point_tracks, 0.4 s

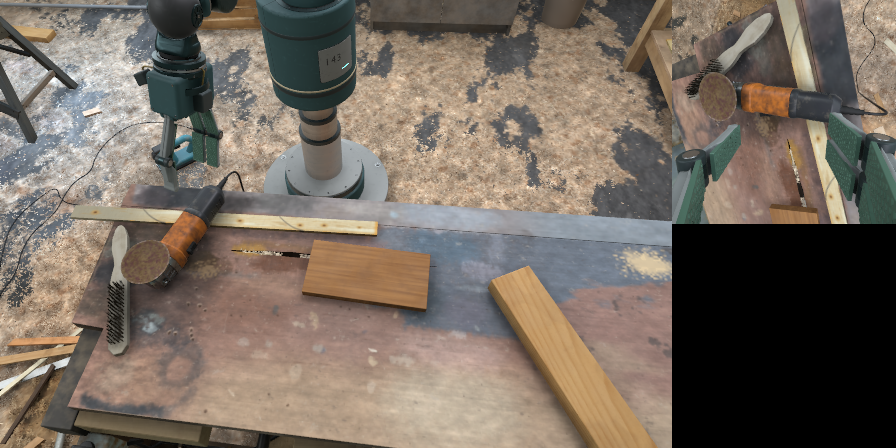R -300 -114 945, -12 77 62, 38 -55 75, 105. Camera 898, -5 -56 -83
0: (183.6, 113.1, 0.870)
1: (168.7, 181.7, 0.899)
2: (206.3, 153.9, 0.992)

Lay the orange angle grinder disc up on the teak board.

0: (179.5, 123.8, 0.880)
1: (185.7, 194.3, 0.906)
2: (180.6, 162.1, 0.996)
